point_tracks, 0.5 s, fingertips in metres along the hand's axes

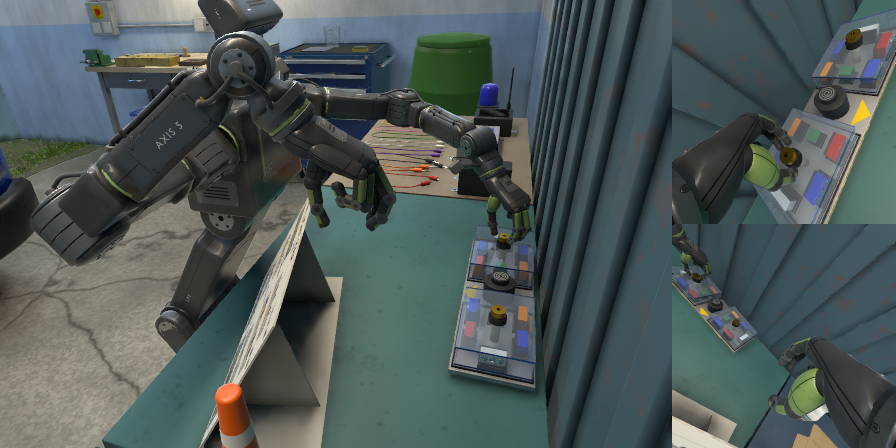R 15 -9 597, 5 88 48, 100 -2 -7, 46, tips 15 16 124, 24 77 126, 6 77 125, -10 40 66, -21 39 59. L 394 24 1092, 5 88 48, -62 -35 70, 33, tips 15 -23 125, 24 -70 126, 6 -71 125, -10 -40 62, -22 -39 58. Base. Camera 660, -5 -88 -48
0: (342.5, 124.9, 0.540)
1: (321.0, 216.8, 0.599)
2: (372.3, 215.8, 0.595)
3 thumb: (0.015, 0.016, 0.124)
4 index: (0.024, 0.077, 0.126)
5 middle: (0.006, 0.077, 0.125)
6 ring: (-0.010, 0.040, 0.066)
7 little: (-0.021, 0.039, 0.059)
10: (509.1, 186.4, 1.034)
11: (493.1, 229.1, 1.110)
12: (512.7, 237.3, 1.073)
13 thumb: (0.015, -0.023, 0.125)
14 index: (0.024, -0.070, 0.126)
15 middle: (0.006, -0.071, 0.125)
16 ring: (-0.010, -0.040, 0.062)
17 little: (-0.022, -0.039, 0.058)
base: (0.000, 0.000, 0.000)

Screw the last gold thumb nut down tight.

0: (342.5, 124.3, 0.540)
1: (321.0, 216.3, 0.600)
2: (372.3, 215.3, 0.595)
7 little: (-0.021, 0.039, 0.060)
10: (510.0, 186.8, 1.034)
11: (492.0, 234.0, 1.092)
12: (514.7, 232.9, 1.091)
14 index: (0.024, -0.071, 0.126)
16 ring: (-0.010, -0.040, 0.066)
17 little: (-0.022, -0.039, 0.060)
